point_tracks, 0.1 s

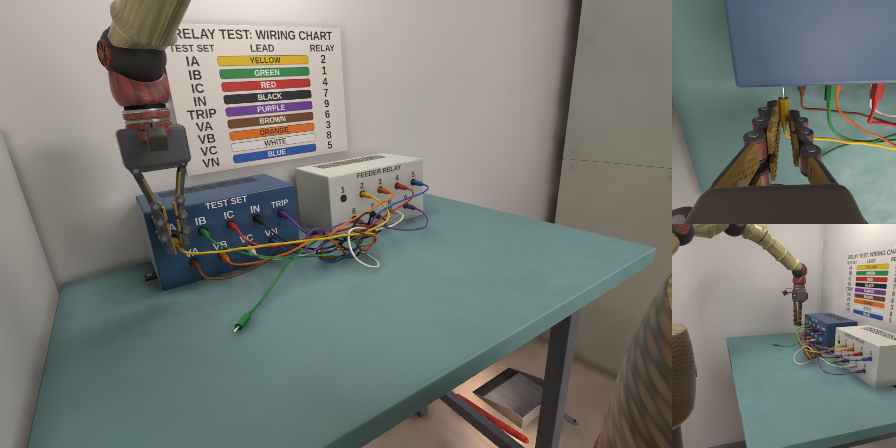R -263 23 611, 8 94 32, 84 -23 49, 10. Base. Camera 309, -7 -94 -32
0: (158.6, 164.7, 0.573)
1: (165.4, 239.5, 0.604)
2: (184.7, 234.9, 0.618)
base: (0.000, 0.000, 0.000)

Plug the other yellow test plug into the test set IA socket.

0: (158.6, 164.6, 0.574)
1: (168.7, 238.4, 0.608)
2: (181.4, 235.3, 0.618)
